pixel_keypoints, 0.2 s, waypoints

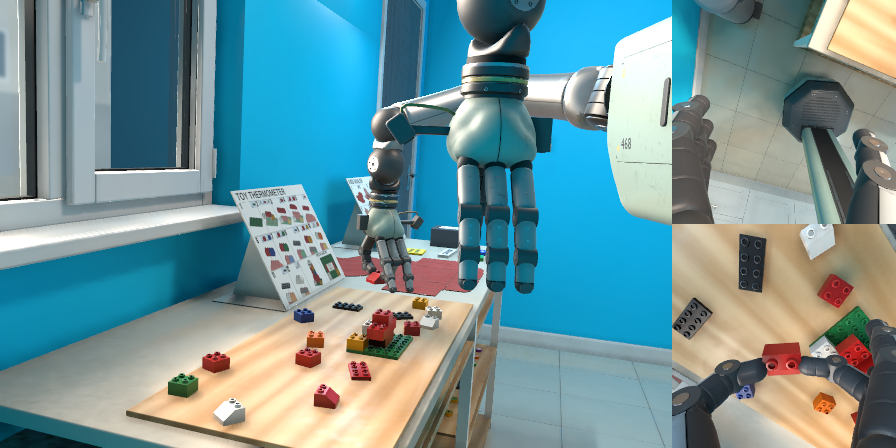R 88 111 1270, -6 99 13, 48 14 -86, 25, tips 0 -23 129, 23 80 145, 0 20 130, -23 87 141. L 136 31 575, -5 99 12, 6 -12 99, 126, tips 0 76 145, 23 -74 147, 0 -74 147, -23 -74 147. Base. Camera 373, 5 -99 -12

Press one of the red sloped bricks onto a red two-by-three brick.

R546494457536580451547584464t500519490i500500500m500470480r500502499 L653356499631530499658570499 B500500500
